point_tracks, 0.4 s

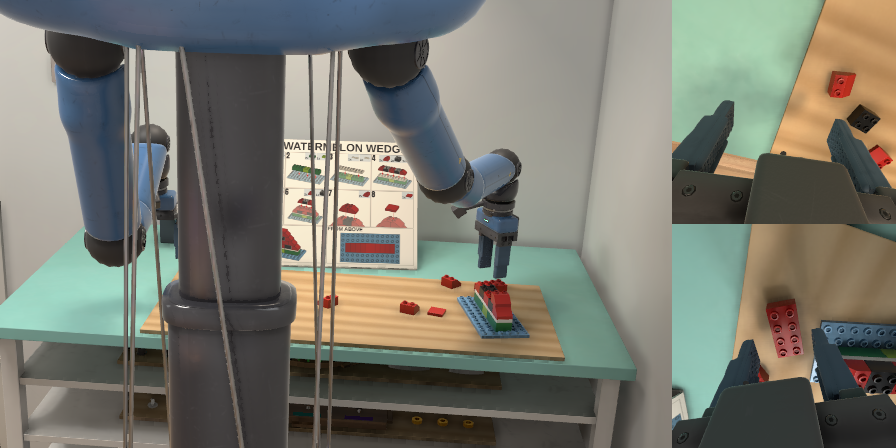R 336 93 2013, -4 95 31, 37 30 -88, 53. L -371 54 1895, -4 95 31, 100 2 6, 94. Base. Camera 767, 4 -95 -31
0: (496.5, 212.9, 1.975)
1: (482.6, 260.3, 2.045)
2: (500.3, 272.1, 1.981)
10: (150.1, 192.7, 1.858)
11: (179.8, 250.3, 1.898)
12: (122.9, 249.1, 1.892)
base: (0.000, 0.000, 0.000)

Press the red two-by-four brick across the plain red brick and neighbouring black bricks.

0: (496.3, 216.0, 1.976)
1: (483.2, 263.9, 2.043)
2: (499.4, 274.6, 1.985)
10: (150.1, 192.7, 1.858)
11: (179.9, 250.2, 1.898)
12: (123.0, 249.1, 1.892)
